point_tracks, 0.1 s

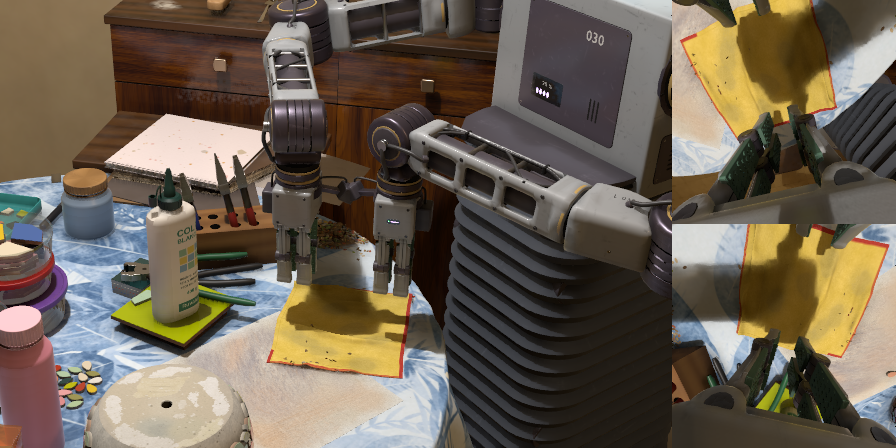R -58 63 1510, -3 86 51, -20 49 -85, 22. L 84 79 1487, -3 87 50, 20 -48 85, 22. Camera 1659, 3 -87 -50
0: (296.6, 194.9, 1.449)
1: (299.3, 257.9, 1.528)
2: (292.6, 272.8, 1.492)
10: (396.8, 205.5, 1.427)
11: (393.9, 269.4, 1.504)
12: (389.6, 284.4, 1.469)

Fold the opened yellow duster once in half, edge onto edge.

0: (289.7, 210.5, 1.410)
1: (292.3, 274.7, 1.488)
2: (285.2, 290.3, 1.452)
10: (391.9, 221.3, 1.388)
11: (389.2, 286.3, 1.465)
12: (384.6, 302.0, 1.430)
